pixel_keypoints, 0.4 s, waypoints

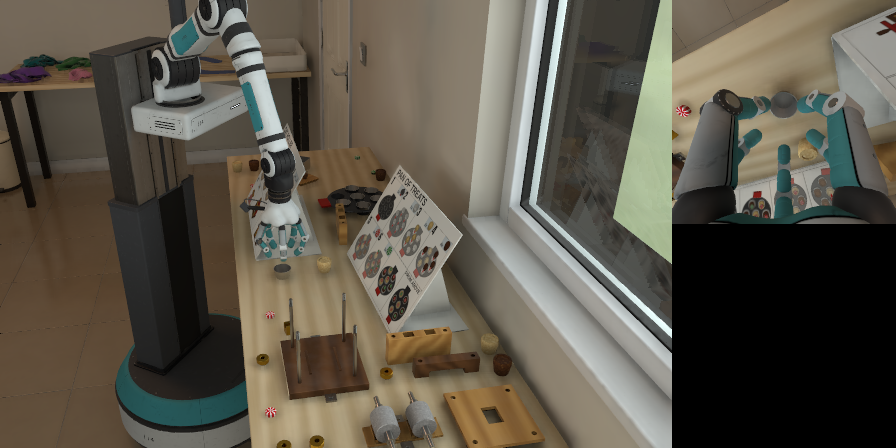R -143 68 1703, 1 89 46, 91 -20 37, 61, tips 0 -39 147, 36 -12 147, 22 31 147, -22 31 147, -36 -12 146. Base. Camera 1773, 0 -89 -46

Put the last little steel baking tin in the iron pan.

R443479502432543502458534500t500500500i500500500m500500500r500500500l500500500 B500500500
